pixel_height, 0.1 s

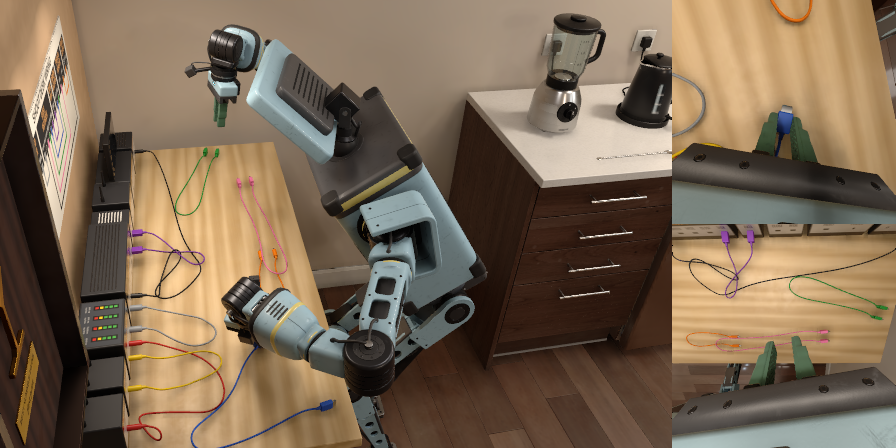R -277 864 1629, -13 99 -5, -42 -1 91, 23. L -128 1156 1097, 10 94 33, 96 0 -29, 19. Base. Camera 1184, 3 59 80, 100 -5 0

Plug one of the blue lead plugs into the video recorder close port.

R218119319 L255324067500493500491 B500500500
